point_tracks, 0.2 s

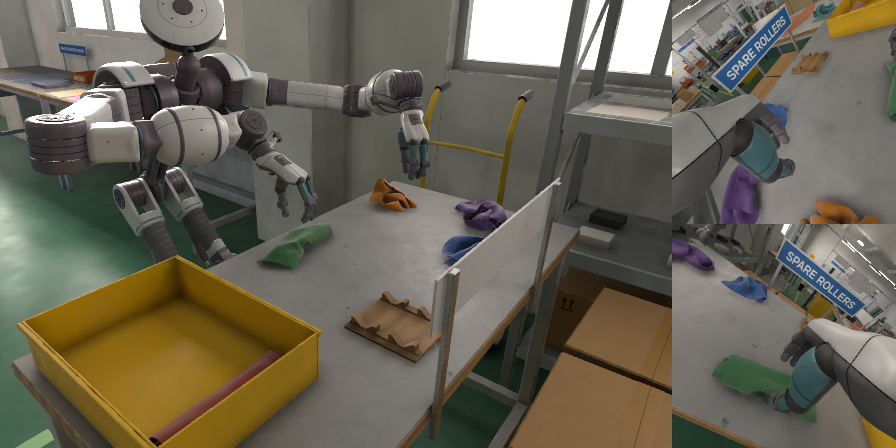R -105 -31 1299, 10 94 34, 77 14 -62, 62, tips 21 17 153, 30 99 155, 6 99 154. L 216 -157 1412, -1 91 42, -28 -41 87, 30, tips 21 -33 153, 29 -83 155, 6 -83 155. Base. Camera 1465, 1 -91 -42
0: (289.9, 167.9, 1.258)
1: (284.8, 209.6, 1.324)
2: (307.0, 213.5, 1.273)
3: (0.021, 0.017, 0.153)
4: (0.030, 0.099, 0.155)
5: (0.006, 0.099, 0.154)
10: (412.2, 128.5, 1.361)
11: (405.7, 166.6, 1.434)
12: (412.8, 171.9, 1.390)
13: (0.021, -0.033, 0.153)
14: (0.029, -0.083, 0.155)
15: (0.006, -0.083, 0.155)
base: (0.000, 0.000, 0.000)

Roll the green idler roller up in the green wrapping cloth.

0: (287.6, 166.7, 1.262)
1: (283.7, 209.0, 1.327)
2: (305.8, 211.9, 1.275)
3: (0.022, 0.016, 0.153)
10: (412.4, 128.5, 1.361)
11: (405.8, 166.6, 1.434)
12: (413.0, 172.0, 1.390)
